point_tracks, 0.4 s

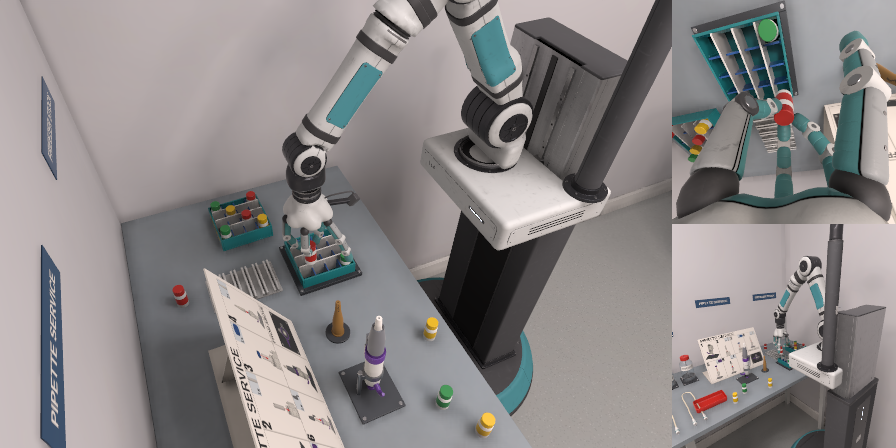R -59 45 1089, 0 70 71, -68 53 -52, 20, tips 0 -18 146, 90 -30 145, 10 15 147, -11 14 146, -89 -29 145. Base. Camera 947, 0 -71 -71
0: (306.5, 204.0, 1.004)
1: (315.1, 238.2, 1.099)
2: (302.7, 247.9, 1.079)
3: (0.000, -0.018, 0.146)
4: (0.090, -0.030, 0.145)
5: (0.010, 0.015, 0.147)
6: (-0.011, 0.014, 0.146)
7: (-0.089, -0.029, 0.145)
base: (0.000, 0.000, 0.000)

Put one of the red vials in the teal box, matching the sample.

0: (302.4, 209.3, 1.016)
1: (308.7, 244.5, 1.107)
2: (300.7, 250.5, 1.094)
3: (0.000, -0.009, 0.142)
5: (0.005, 0.007, 0.142)
6: (-0.007, 0.009, 0.143)
7: (-0.089, -0.028, 0.145)
